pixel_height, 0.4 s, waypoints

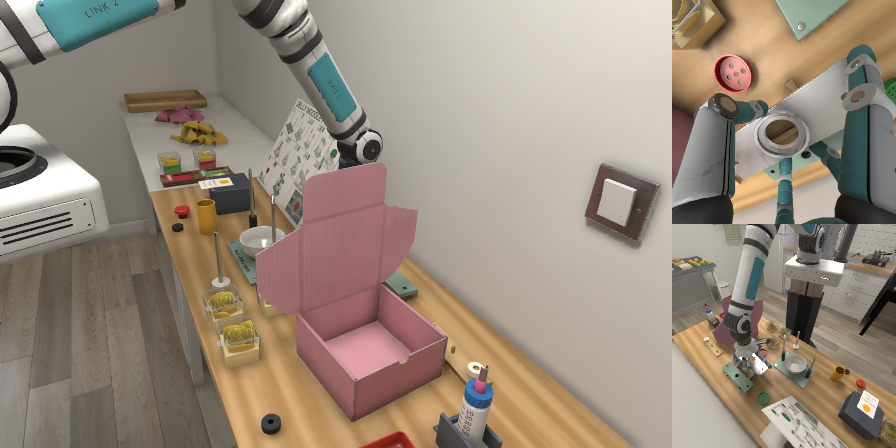R 48 532 878, -3 100 -1, 90 3 44, 68, tips 0 -43 146, 100 -33 139, 23 35 146, -23 35 146, -101 -33 139. Base. Camera 606, 1 46 89, 100 -3 0

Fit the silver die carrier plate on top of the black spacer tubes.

R329208154499500501486t500523491i497501502m495481495r505481494l503501502 B500500500
